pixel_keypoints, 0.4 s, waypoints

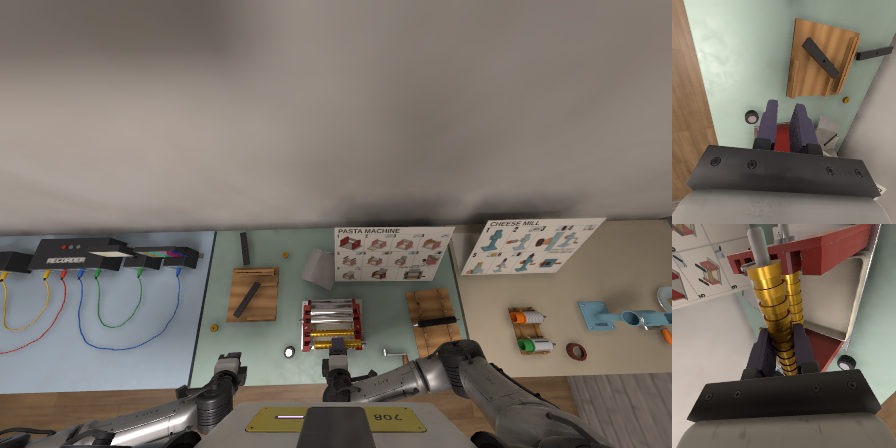R 6 399 735, -2 -36 93, 2 93 36, 24. L -305 409 668, -21 3 98, 5 -100 5, 18. Base. Head 0 69. Camera 1875, 0 -36 -93

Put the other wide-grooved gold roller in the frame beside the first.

R496733524496675526496682514 L386742501398693501397712501 B500500501 E501500
